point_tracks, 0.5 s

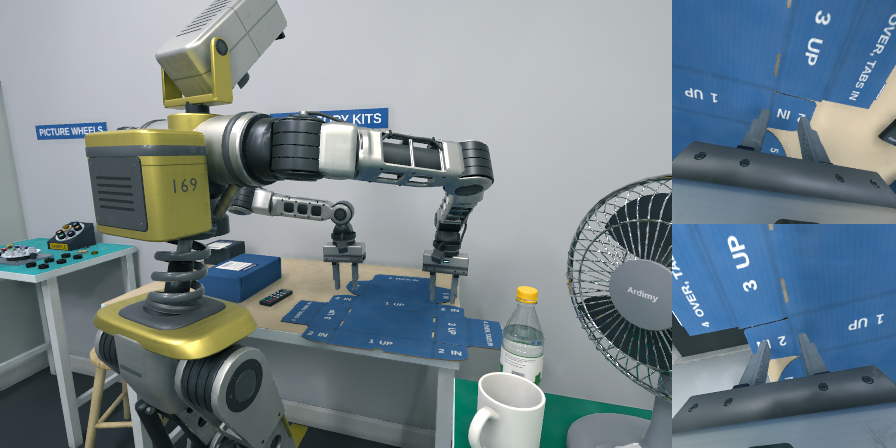R 281 194 972, -2 98 19, -96 -8 28, 40. L 29 173 1045, 6 98 18, -96 0 30, 40. Base. Camera 415, -1 -98 -19
0: (445.0, 252.7, 0.949)
1: (453.2, 298.1, 0.964)
2: (429.7, 295.1, 0.981)
10: (343.0, 243.0, 1.024)
11: (335.3, 283.7, 1.054)
12: (355.6, 284.7, 1.036)
base: (0.000, 0.000, 0.000)

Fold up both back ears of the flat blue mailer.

0: (444.4, 262.9, 0.954)
1: (452.7, 307.9, 0.969)
2: (429.3, 304.7, 0.986)
10: (347.6, 255.9, 1.027)
11: (339.2, 295.9, 1.058)
12: (359.5, 297.3, 1.040)
